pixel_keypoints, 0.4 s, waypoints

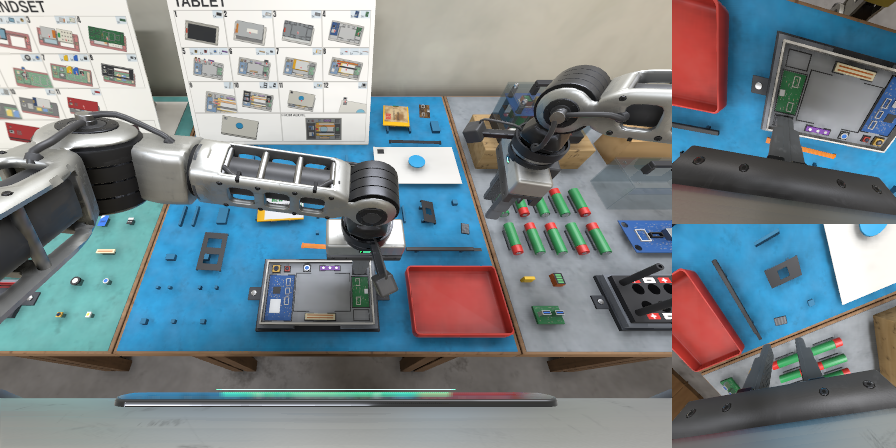R 280 -37 528, 0 53 85, 19 -83 52, 32. L 42 75 522, 0 53 85, -100 0 0, 0. Base. Head 0 58. Camera 519, 0 -53 -85

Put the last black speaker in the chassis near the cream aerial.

R669419567638501556636467553 L486469451467523469511537451 B500500500 E500499
